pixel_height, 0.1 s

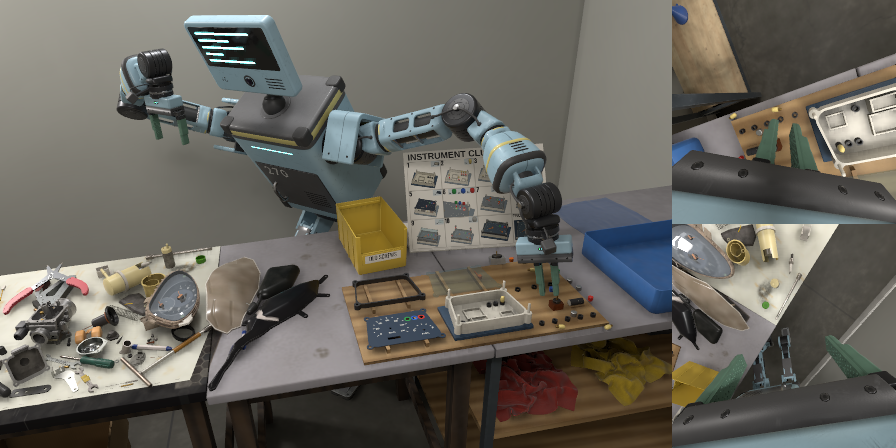R -505 417 1420, 0 100 0, -81 0 59, 110. L 433 687 950, 14 97 -22, -89 22 40, 17. Base. Camera 792, -3 46 89, 100 7 0

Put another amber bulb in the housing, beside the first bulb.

R171136376500500500500 L558295096490480520500
